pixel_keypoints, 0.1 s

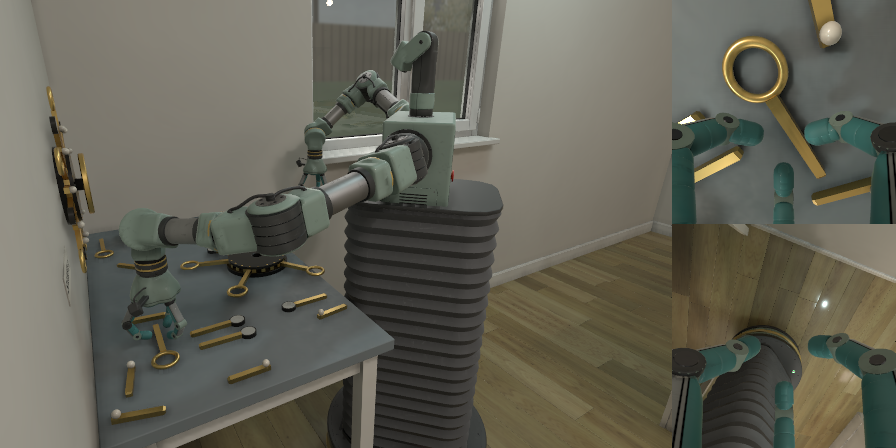R -83 -118 1690, -1 94 35, 94 -11 31, 48, tips 0 -32 146, 28 16 146, -27 16 146. L -370 234 896, -1 94 35, -86 17 -47, 38, tips 0 27 133, 23 -14 133, -23 -14 133. Base. Camera 1404, 1 -94 -35

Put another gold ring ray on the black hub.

R478411500471456501486454499t500500500i500500499m500499500 L320595504314674506340663502t500495500i496503500m504503500 B500500500
